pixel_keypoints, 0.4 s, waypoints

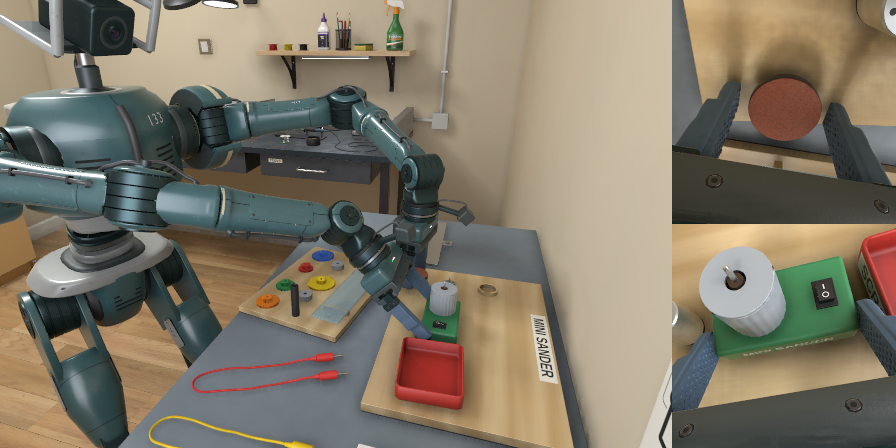R 151 148 745, 69 72 6, -30 37 -88, 103. L 154 99 879, 0 92 38, -47 34 -82, 64. Base. Camera 469, -1 -92 -39

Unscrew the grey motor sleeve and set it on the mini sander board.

R540557503592607497584664510 L583456479572556479585531481 B500500500
